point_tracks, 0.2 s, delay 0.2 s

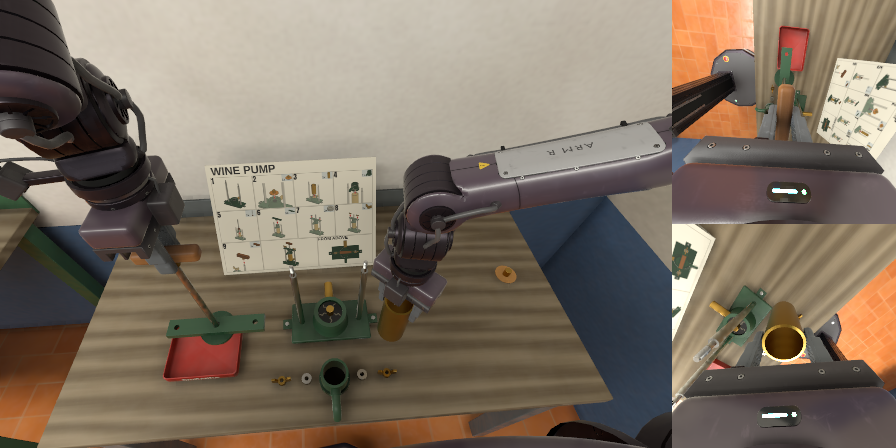R 117 149 605, 0 64 77, 76 50 -42, 56. L -216 42 421, 0 64 77, -8 -76 64, 19. Base. Head -10 50. Camera 781, 0 -64 -77
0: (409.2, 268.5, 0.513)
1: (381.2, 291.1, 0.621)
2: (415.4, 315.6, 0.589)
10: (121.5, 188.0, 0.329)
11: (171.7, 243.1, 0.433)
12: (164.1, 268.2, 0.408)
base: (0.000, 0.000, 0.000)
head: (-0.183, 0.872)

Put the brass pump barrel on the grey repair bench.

0: (440.4, 276.4, 0.557)
1: (411.4, 297.6, 0.663)
2: (440.3, 317.5, 0.635)
10: (120.0, 186.8, 0.326)
11: (169.1, 248.3, 0.424)
12: (165.2, 261.2, 0.411)
